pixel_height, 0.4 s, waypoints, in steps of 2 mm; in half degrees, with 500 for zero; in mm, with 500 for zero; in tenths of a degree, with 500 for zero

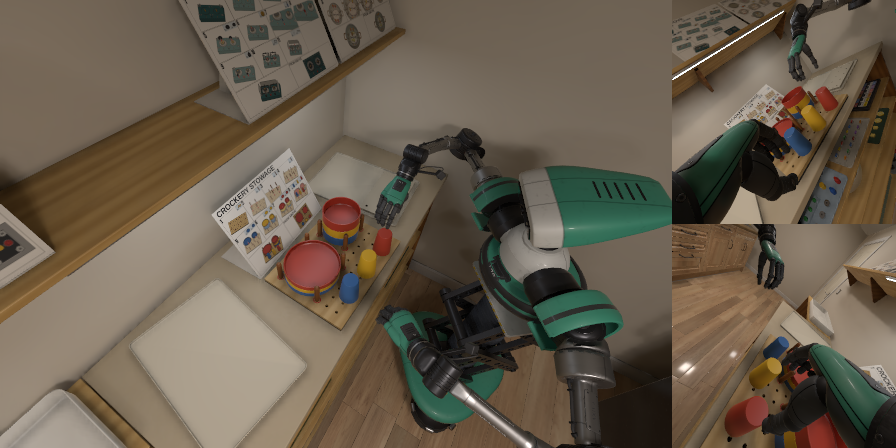R 222 794 726, -8 99 -11, -54 -14 -83, 83, tips 15 -2 125, 21 95 126, 4 95 126, -13 96 122, -27 93 108. L 188 810 347, -14 93 35, 34 37 -86, 31, tips 15 -24 125, 21 -70 125, 3 -70 125, -13 -71 122, -28 -72 110. Base. Camera 1895, 3 75 66, 100 -4 0

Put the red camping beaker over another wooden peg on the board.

R396208577499500500501t500500500i500500500m500500500r500501500l500504498 L394325542500500500501i500500500m500500500r500500500l500500500 B500500500
